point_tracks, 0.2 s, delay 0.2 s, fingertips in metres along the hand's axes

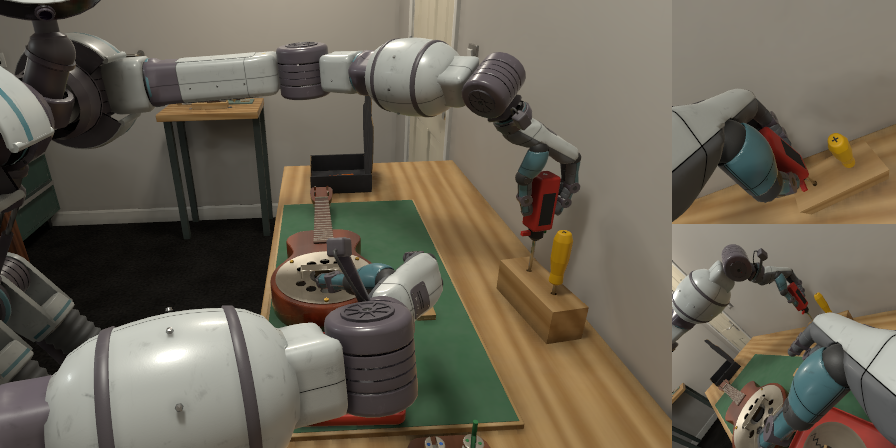R 50 64 690, -38 -5 92, 91 -20 36, 80, tips 21 -11 152, 21 126 154, 9 54 93. L 390 -36 919, 3 91 42, -98 10 -16, 36, tips 22 -26 153, 30 -83 155, 6 -83 155. Base. Camera 585, -2 -90 -43
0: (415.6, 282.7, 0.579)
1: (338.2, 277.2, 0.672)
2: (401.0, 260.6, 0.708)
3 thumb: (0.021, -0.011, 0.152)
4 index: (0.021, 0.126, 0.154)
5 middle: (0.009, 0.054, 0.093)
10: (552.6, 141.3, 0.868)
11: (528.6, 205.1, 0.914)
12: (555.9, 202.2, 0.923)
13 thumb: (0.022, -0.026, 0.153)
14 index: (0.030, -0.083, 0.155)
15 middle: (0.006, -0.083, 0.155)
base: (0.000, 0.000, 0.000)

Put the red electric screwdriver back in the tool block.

0: (415.3, 282.5, 0.579)
1: (338.0, 277.0, 0.672)
2: (400.5, 260.4, 0.708)
4 index: (0.022, 0.125, 0.154)
5 middle: (0.009, 0.055, 0.092)
10: (550.0, 152.9, 0.877)
11: (530.1, 215.1, 0.924)
12: (549.8, 213.0, 0.931)
13 thumb: (0.025, -0.053, 0.146)
14 index: (0.029, -0.064, 0.149)
15 middle: (0.007, -0.075, 0.151)
